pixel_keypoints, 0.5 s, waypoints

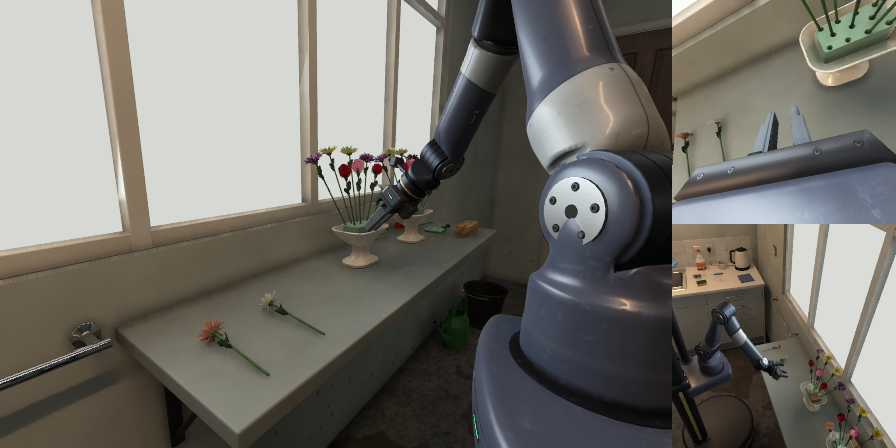R 89 3 781, -58 62 53, 63 -7 77, 20. Base. Camera 324, 0 -98 -21

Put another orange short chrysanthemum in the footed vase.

R508451346491539313503533321 B500500500
